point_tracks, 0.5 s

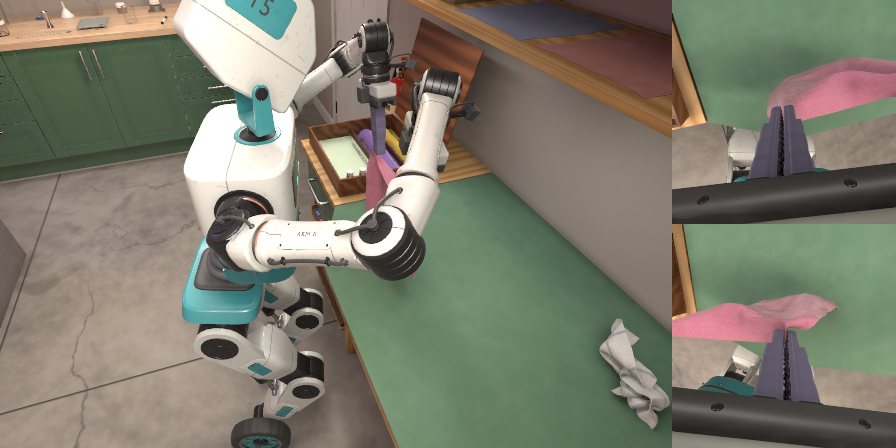R 164 -76 892, -4 59 81, 17 80 -58, 3. L 110 -191 1025, 10 87 48, 29 44 -85, 3. Base. Camera 812, -1 -75 -66
0: (420.9, 148.4, 0.796)
1: (408.0, 184.7, 0.899)
2: (410.8, 192.5, 0.886)
10: (376.2, 99.8, 0.968)
11: (380.2, 149.2, 1.016)
12: (376.8, 146.7, 1.035)
base: (0.000, 0.000, 0.000)

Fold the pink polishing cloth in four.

0: (415.5, 139.2, 0.793)
1: (401.8, 176.6, 0.897)
2: (405.1, 185.1, 0.882)
10: (370.6, 92.0, 0.964)
11: (374.3, 142.2, 1.010)
12: (370.4, 139.5, 1.032)
